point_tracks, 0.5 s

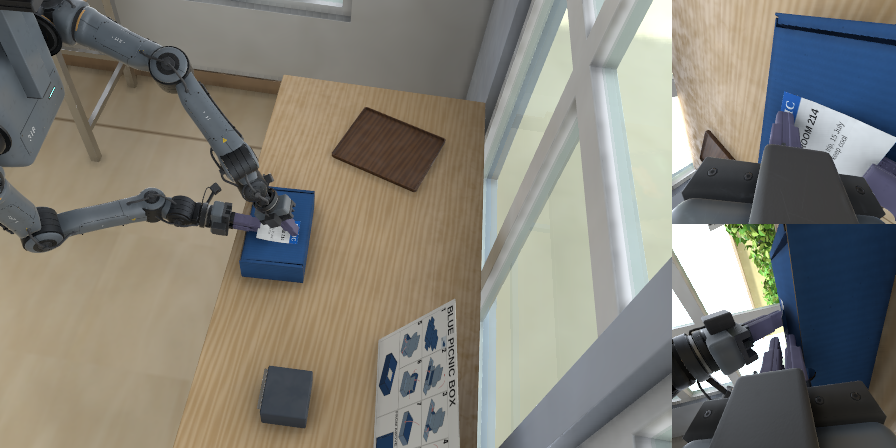R -221 2 1749, 98 18 10, -18 55 81, 9. L -118 15 1747, 46 55 70, -88 20 43, 0. Base. Camera 2324, 4 -57 -82
0: (212.1, 215.9, 1.738)
1: (255.7, 220.9, 1.737)
2: (254.9, 226.6, 1.761)
10: (269.2, 203.8, 1.663)
11: (289.3, 229.2, 1.751)
12: (295.4, 227.8, 1.743)
base: (0.000, 0.000, 0.000)

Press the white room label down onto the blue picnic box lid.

0: (188.8, 213.4, 1.727)
1: (233.1, 214.3, 1.711)
2: (231.8, 228.1, 1.767)
10: (261.9, 200.9, 1.657)
11: (282.3, 226.5, 1.745)
12: (288.4, 225.1, 1.736)
